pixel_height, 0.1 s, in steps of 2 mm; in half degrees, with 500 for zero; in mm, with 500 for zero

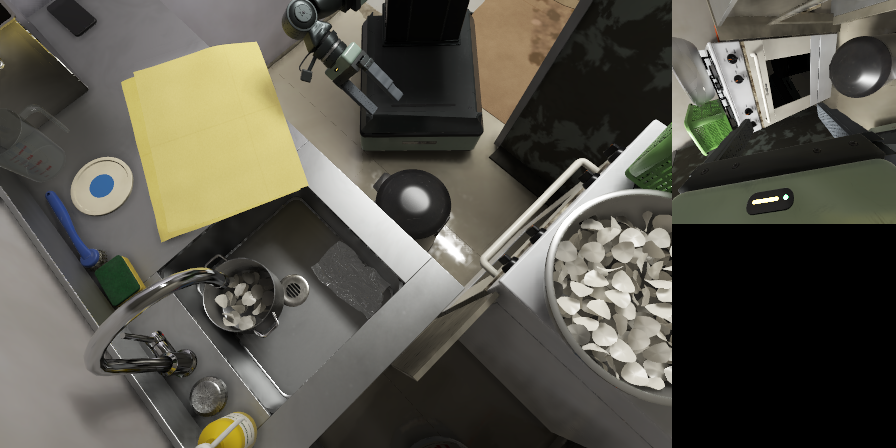R 48 827 558, 70 53 -48, -44 85 29, 110. Camera 1643, -7 95 30, 100 8 0

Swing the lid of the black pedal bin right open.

R381107395499500498500
